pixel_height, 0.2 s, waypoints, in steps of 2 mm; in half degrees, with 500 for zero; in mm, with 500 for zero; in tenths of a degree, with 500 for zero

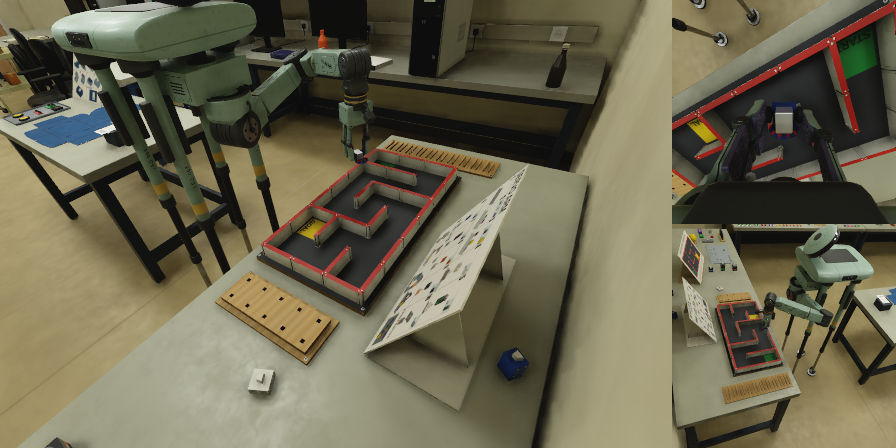R 30 465 910, -1 100 -1, 88 1 47, 44. Base. Camera 1382, -5 64 77, 100 7 0

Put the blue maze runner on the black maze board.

R366140459501475499491 B500500500
